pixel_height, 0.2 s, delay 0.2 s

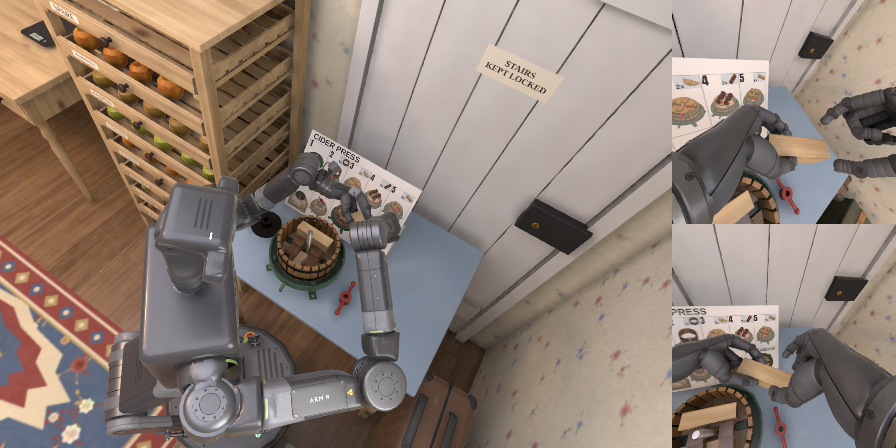R 213 897 587, -20 90 39, 90 0 44, 33, tips 15 14 124, 15 80 125, 7 43 74, -10 40 66, -21 39 59. L 194 954 636, 42 53 -74, -78 -20 -59, 30, tips 15 -23 125, 24 -65 126, 6 -69 125, -10 -43 56, -22 -42 51. Base. Camera 1225, 11 83 54, 99 -13 0

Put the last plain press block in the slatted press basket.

R370231298501497502495t500504500i500497500m500500499r500500499l501500500 L360221270500500500486t502477494i498511496m500511496r500500500l500500500 B500500500
